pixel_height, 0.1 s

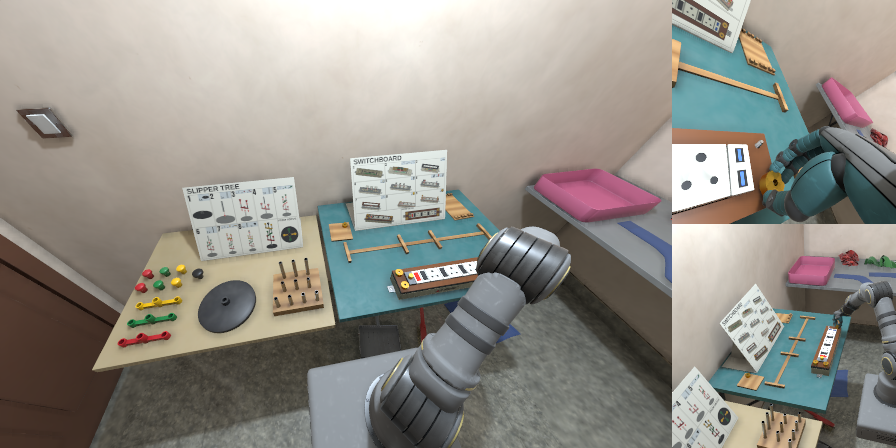R 533 626 436, 0 100 0, 65 0 76, 16, tips 11 24 104, 21 53 106, 5 53 105. Base. Head -10 44. Camera 695, 0 69 72, 100 0 0

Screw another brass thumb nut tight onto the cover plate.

R494268069500509499485t503514496i498490497m500492497 B500500500
